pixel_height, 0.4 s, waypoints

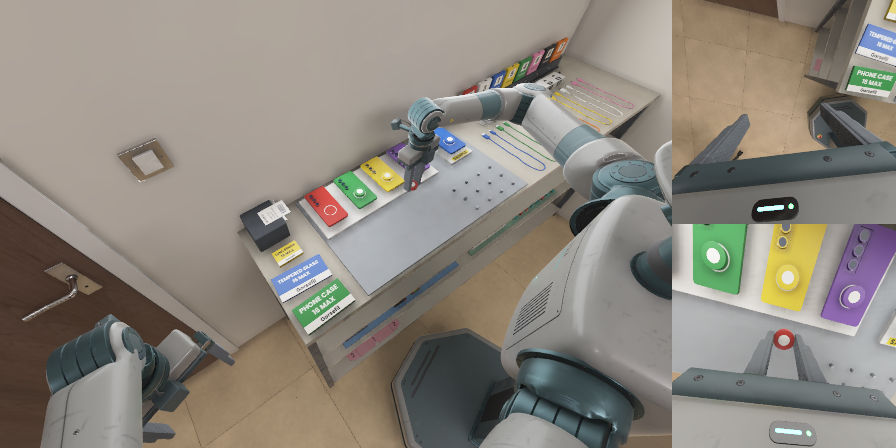R 200 780 695, 0 100 0, 76 0 65, 36. L -282 613 73, 0 100 0, 59 0 81, 128. Base. Camera 866, -5 82 57, 100 6 0

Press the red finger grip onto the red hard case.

R360195082500508501489 L197393252 B500500500
